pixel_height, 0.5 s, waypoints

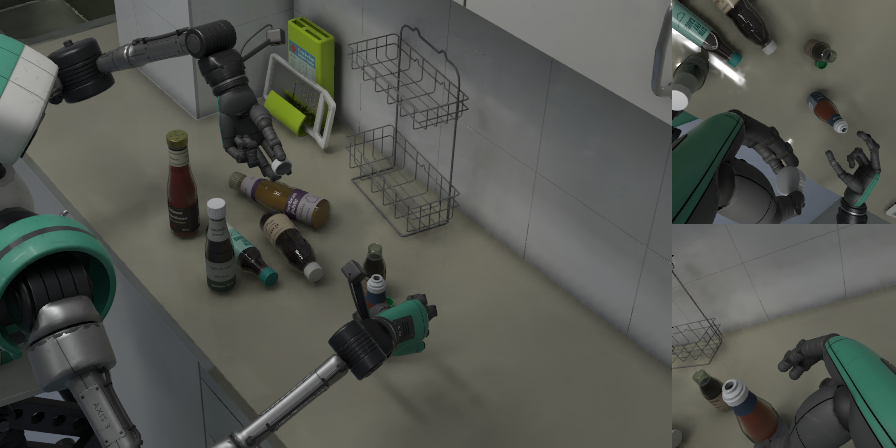R 88 1142 1266, -25 58 78, 96 1 30, 72, tips 15 3 125, 24 90 126, 7 90 126, -10 40 66, -21 39 59. L -78 982 1425, 50 23 -84, 1 -97 -26, 22, tips 15 -27 124, 24 -63 126, 7 -64 125, -10 -43 56, -22 -41 51. Camera 1287, 1 61 79, 100 -1 0

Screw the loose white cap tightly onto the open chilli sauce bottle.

R384313136500500500499t500501500i500499500m500500500r500500500l501500499 L277153307522501512485t503487497i499507498m500506498r500500500l500500500
